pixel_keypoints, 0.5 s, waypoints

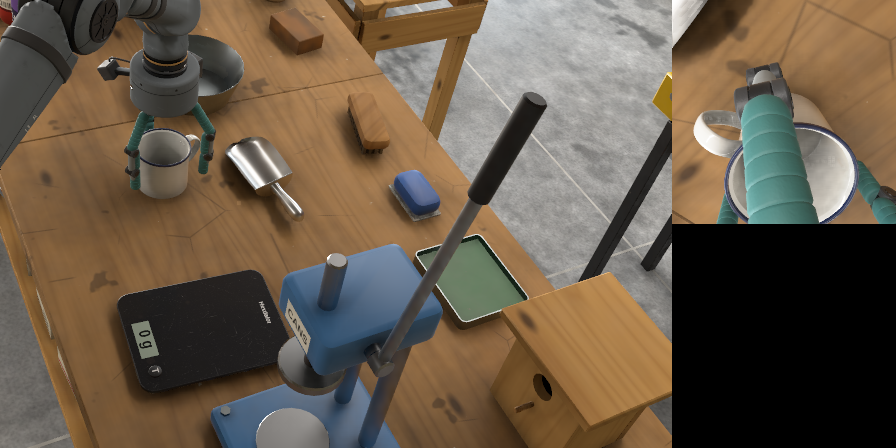R -279 -97 1441, -16 68 72, 45 70 -56, 114. Camera 1055, 16 -68 -72

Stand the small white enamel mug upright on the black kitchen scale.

R328323500317380493338438508
